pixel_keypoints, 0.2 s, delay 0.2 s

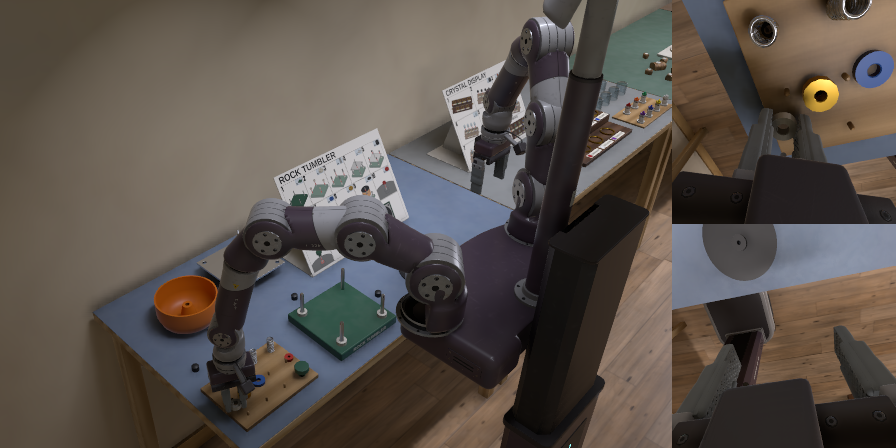R 393 -112 1758, 0 82 57, 70 -41 59, 94. L -223 393 1499, 0 82 57, 94 -19 28, 24. Base. Camera 1219, 0 -82 -57

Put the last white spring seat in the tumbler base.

R656372500637446500662422500 L405672508418726508401732508 B500500500
